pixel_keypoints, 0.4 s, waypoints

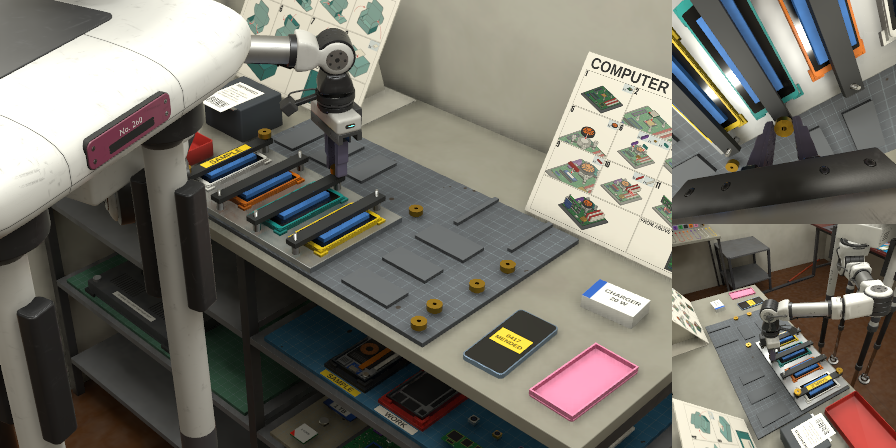R 1 -106 2026, 2 84 54, -45 -48 75, 25. Base. Camera 1929, -2 -84 -54

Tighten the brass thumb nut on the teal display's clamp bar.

R498323500506423497493401503 B500500500
